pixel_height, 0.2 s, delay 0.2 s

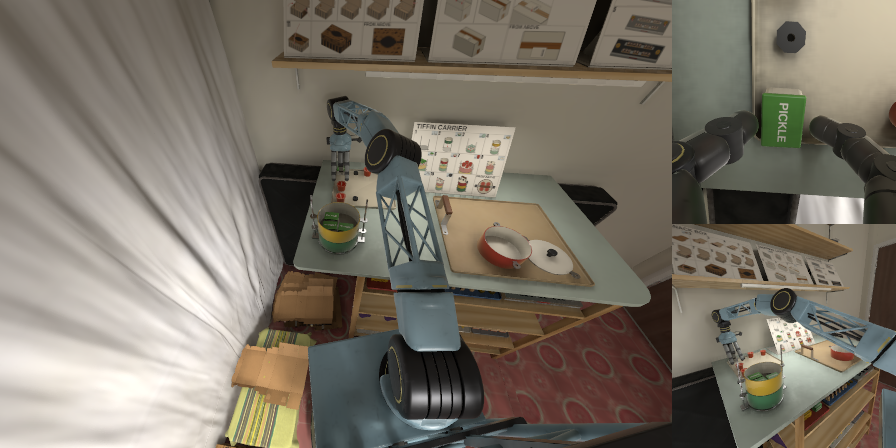R 31 647 978, 7 100 -1, -8 0 -100, 44, tips 0 -35 176, 30 125 157, 0 32 178, -30 125 157. Base. Camera 697, 0 74 67, 100 0 0

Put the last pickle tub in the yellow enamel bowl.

R341166044500500500499t500501500i500500500m500499500r500500500 B500500500
